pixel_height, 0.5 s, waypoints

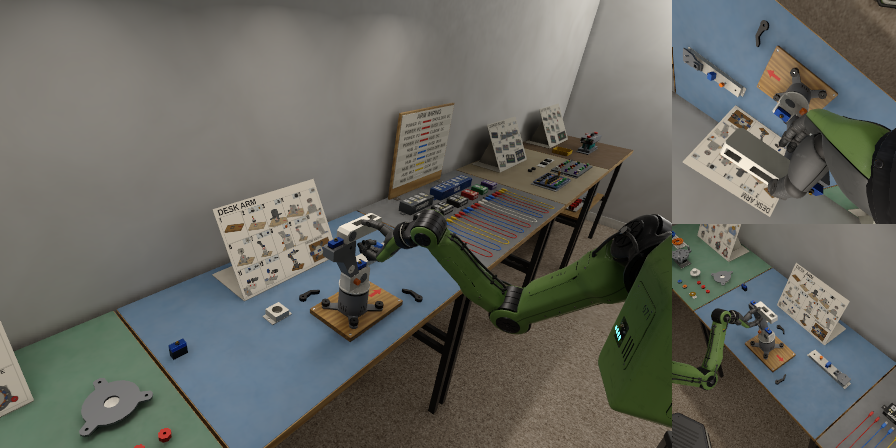R 110 530 964, -72 1 70, 3 100 2, 51, tips 15 13 124, 23 80 126, 6 80 125, -10 40 66. Base. Camera 826, 3 46 89, 100 -6 0

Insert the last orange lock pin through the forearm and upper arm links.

R376237289481523515499t500500500i500500500m500500500r500500500 B500500500
